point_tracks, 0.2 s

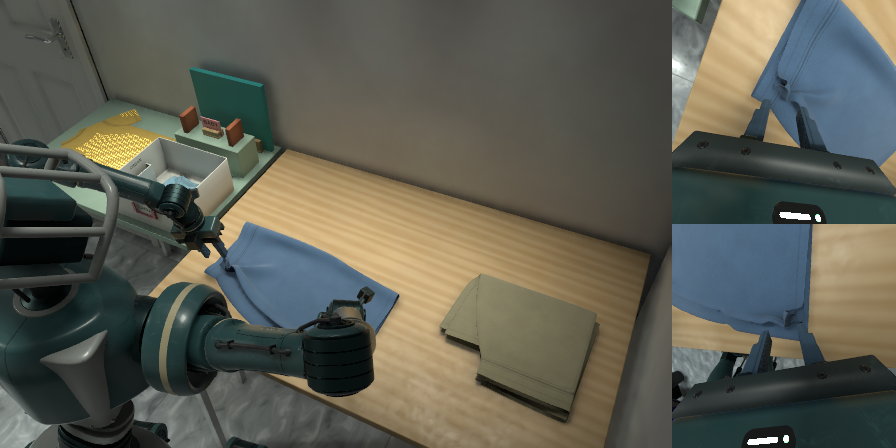R 7 258 1272, -5 44 90, 94 32 -11, 37. L -300 70 1503, 27 58 77, 95 -3 -31, 37. Base. Camera 1958, -6 -72 -69
0: (341.7, 330.3, 1.165)
1: (325.6, 341.6, 1.275)
2: (351.3, 351.0, 1.269)
10: (192.0, 223.1, 1.411)
11: (224.1, 251.1, 1.495)
12: (203.6, 251.5, 1.512)
base: (0.000, 0.000, 0.000)

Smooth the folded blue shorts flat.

0: (340.3, 323.6, 1.178)
1: (326.7, 339.6, 1.287)
2: (351.1, 351.3, 1.274)
10: (197.6, 220.3, 1.421)
11: (226.8, 249.6, 1.506)
12: (205.2, 251.8, 1.516)
